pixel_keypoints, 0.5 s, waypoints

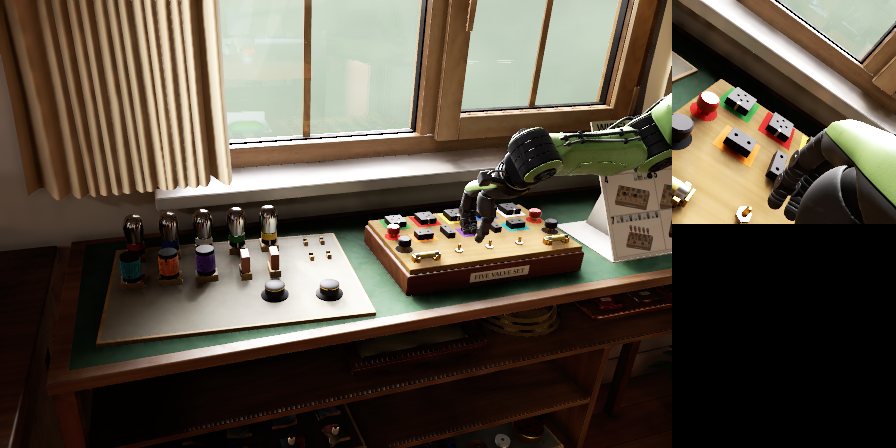R 264 15 1085, -5 88 47, -26 -46 84, 17, tips 15 31 124, 24 63 125, 6 63 125, -10 40 66. Base. Camera 569, 3 -90 -43

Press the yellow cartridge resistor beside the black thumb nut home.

R649423500643518498632502502t500501500i499500500m500500500r500500500 B379500500
